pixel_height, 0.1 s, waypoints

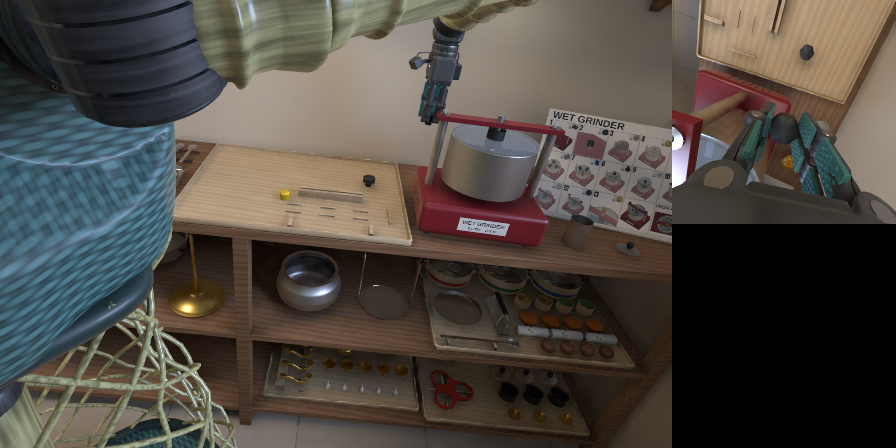R 284 330 1100, 0 100 0, 2 0 100, 33. Base. Camera 581, 5 54 84, 100 -10 0

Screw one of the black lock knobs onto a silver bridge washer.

R456096303500501500467 B500500500
